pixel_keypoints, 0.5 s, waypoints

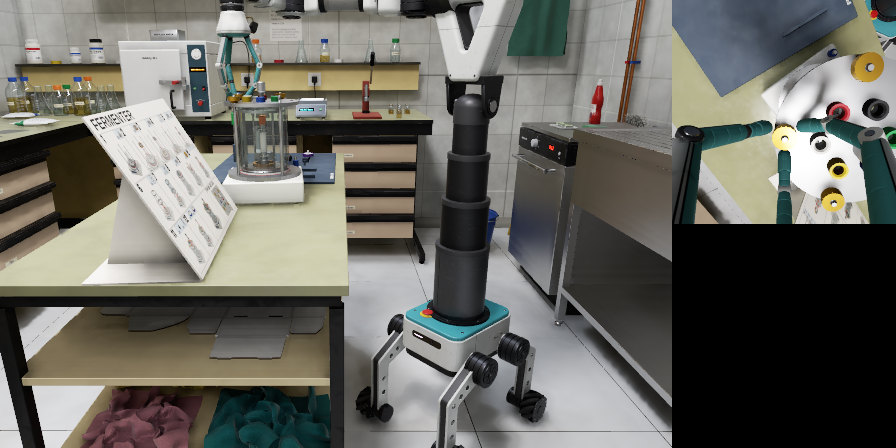R -257 -337 1316, 1 95 31, 50 26 -82, 32, tips 0 -22 198, 20 11 199, -19 12 199. Base. Camera 1157, 0 -95 -30

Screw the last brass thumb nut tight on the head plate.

R398218498397290500406291496t500497501i502501500m497501500
